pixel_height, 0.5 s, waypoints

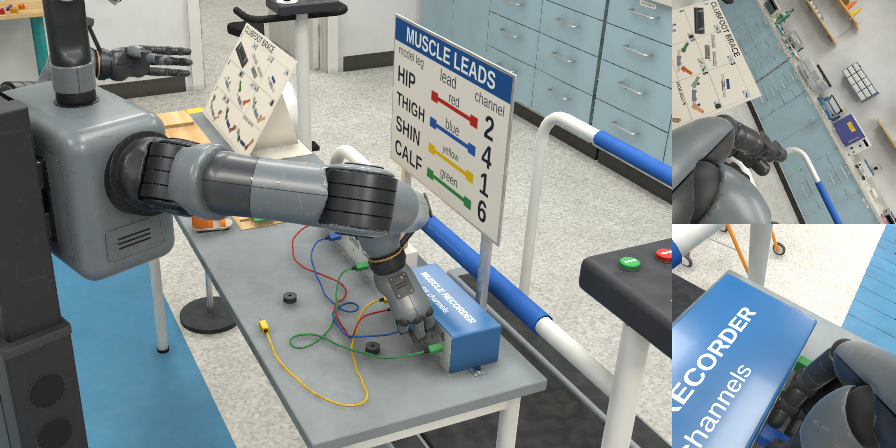R 146 890 1348, 10 89 44, 42 36 -83, 9, tips 17 34 124, 25 61 125, 6 59 125, -14 43 56. L -334 550 1833, 98 2 -19, -18 -21 -96, 96, tips 17 13 122, 29 -106 123, 6 -107 125, -18 -107 121. Base. Camera 941, 0 46 89, 100 0 0

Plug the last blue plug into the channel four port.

R414323051500500500513t500493500i501508500m500507500r500499504 L175058390 B500500500
